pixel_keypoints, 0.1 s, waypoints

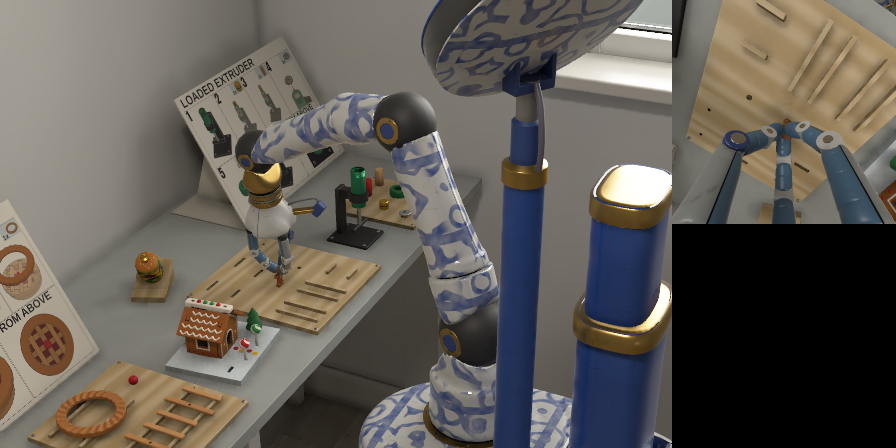R -104 74 2063, 12 79 60, -46 58 -67, 3, tips 0 -9 147, 9 4 147, -9 5 147. Base. Camera 1085, -4 -88 -48

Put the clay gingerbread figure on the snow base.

R432481500445554499441562501t500508496i488494493m512494493 B501500500
